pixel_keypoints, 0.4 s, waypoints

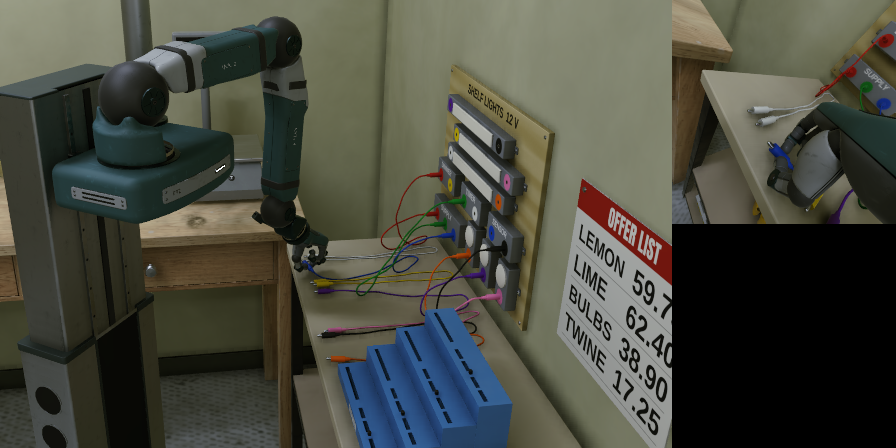R -63 109 1819, -8 85 51, 77 -28 58, 1, tips 18 34 106, 18 57 108, 7 45 63. Base. Camera 854, 2 -91 -41

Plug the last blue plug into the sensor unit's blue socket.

R479514499468568510474567507t500508496i501492495m500500501 B500500500
